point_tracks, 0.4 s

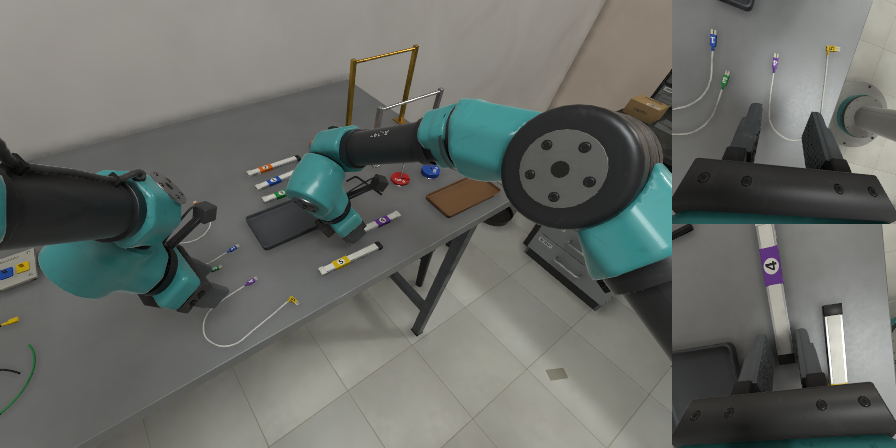R 35 12 744, 38 41 83, 53 63 -56, 27. L -207 99 554, 33 35 88, 67 57 -48, 45. Camera 575, 5 -68 -73
0: (329.6, 203.2, 0.645)
1: (345.4, 221.8, 0.757)
2: (357.4, 235.6, 0.731)
10: (146.1, 266.1, 0.449)
11: (216.5, 297.8, 0.538)
12: (196.8, 271.2, 0.570)

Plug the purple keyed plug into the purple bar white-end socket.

0: (329.6, 203.3, 0.645)
1: (348.8, 225.8, 0.750)
2: (354.0, 231.7, 0.739)
10: (146.1, 266.0, 0.449)
11: (216.6, 297.8, 0.538)
12: (196.9, 271.2, 0.570)
